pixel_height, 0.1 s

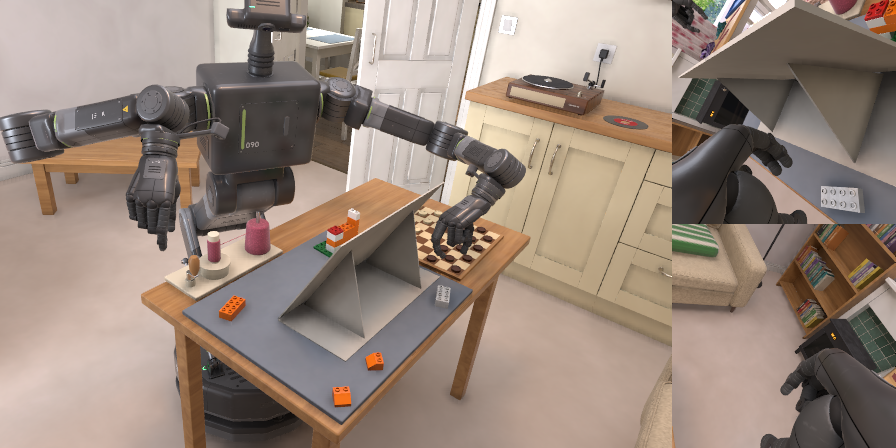R -263 493 801, 0 100 1, 5 1 -100, 29, tips 15 16 124, 15 77 126, 6 43 74, -10 40 66, -21 39 59. L 327 630 1041, 5 98 -18, 95 0 31, 46, tips 15 -16 124, 24 -77 125, 6 -77 125, -10 -40 66, -21 -39 60. Base. Camera 785, 4 49 87, 100 -8 0

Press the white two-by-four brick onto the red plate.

R166233292500500500499t500500500i500500500m500500499r500500500l501499499 L450259129498520499499t500499500i500500500m500500500r500500500l500500500 B500500500
